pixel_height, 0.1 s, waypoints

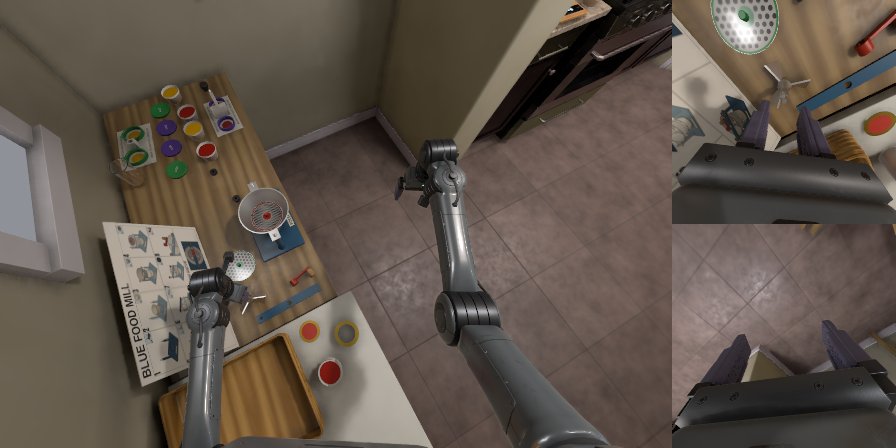R 239 743 383, 0 100 0, -100 0 4, 94. L -306 868 103, 0 100 0, 96 0 -27, 37. Base. Camera 1013, 0 93 36, 100 0 0

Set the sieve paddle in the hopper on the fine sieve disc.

R413195270 L237294145500501500500 B500500500
